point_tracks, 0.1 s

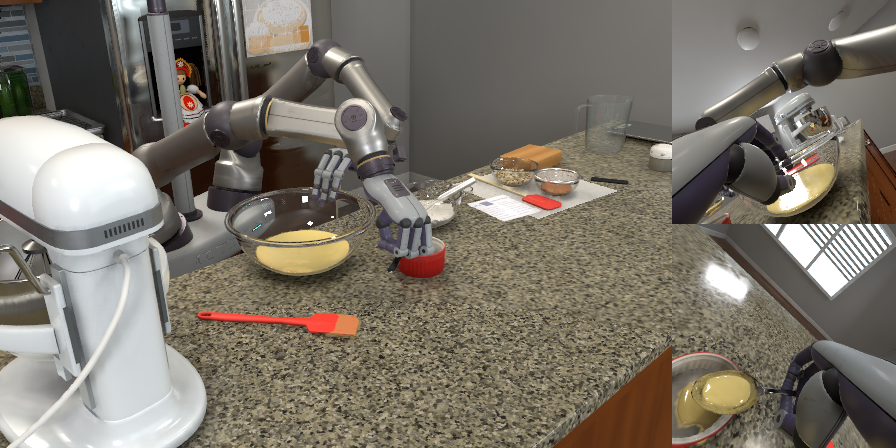R 112 66 1075, -6 94 33, 62 30 -73, 0, tips 17 42 113, 23 53 113, 5 31 98, -10 29 100. L -29 -55 1299, -38 85 -36, 21 45 87, 4, tips 17 -43 137, 24 -67 138, 6 -59 138, -13 -67 134. Camera 542, -4 -92 -39
0: (407.7, 194.0, 1.035)
1: (396.6, 259.5, 1.082)
2: (404.7, 263.5, 1.068)
3: (0.017, 0.042, 0.113)
4: (0.023, 0.053, 0.113)
5: (0.005, 0.031, 0.098)
6: (-0.010, 0.029, 0.100)
10: (342.6, 148.9, 1.342)
11: (322.1, 199.1, 1.310)
12: (319.4, 193.4, 1.289)
13: (0.017, -0.043, 0.137)
14: (0.024, -0.067, 0.138)
15: (0.006, -0.059, 0.138)
16: (-0.013, -0.067, 0.134)

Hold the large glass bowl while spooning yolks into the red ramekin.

0: (414.3, 187.3, 1.042)
1: (401.1, 256.2, 1.072)
2: (409.6, 259.2, 1.057)
3: (0.018, 0.047, 0.110)
4: (0.023, 0.052, 0.111)
5: (0.005, 0.031, 0.100)
6: (-0.011, 0.029, 0.100)
10: (342.8, 148.9, 1.343)
11: (322.1, 198.5, 1.309)
12: (319.9, 193.7, 1.291)
13: (0.017, -0.052, 0.133)
14: (0.023, -0.061, 0.137)
15: (0.005, -0.056, 0.136)
16: (-0.013, -0.066, 0.133)
